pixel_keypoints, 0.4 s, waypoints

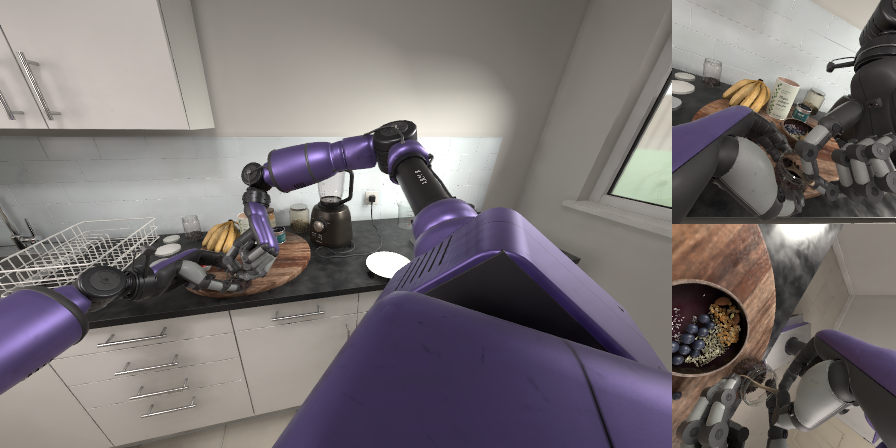R -331 167 735, -61 77 -18, 79 61 -6, 0, tips 28 70 195, 32 93 198, 12 79 110, -17 75 98, -39 74 89. L -362 185 789, 77 39 51, 36 39 -85, 74, tips 26 -30 218, 41 -131 220, 11 -129 219, -17 -75 98, -39 -74 89. Camera 569, 1 -91 -41

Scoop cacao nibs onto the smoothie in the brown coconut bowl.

R423532501396573501401578501t505515493i502487492m500500500r500500499l501500500 L361562501397587509398568493t500483498i499509499m500507498r499500500l501500500
